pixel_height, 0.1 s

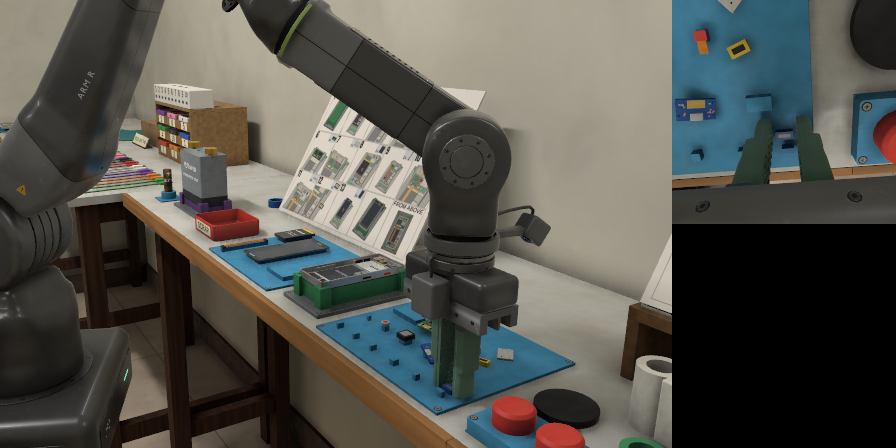R 117 320 583, 0 100 0, 52 0 -86, 18. Camera 333, 0 27 96, 100 0 0

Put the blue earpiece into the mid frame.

R452374017500500500510
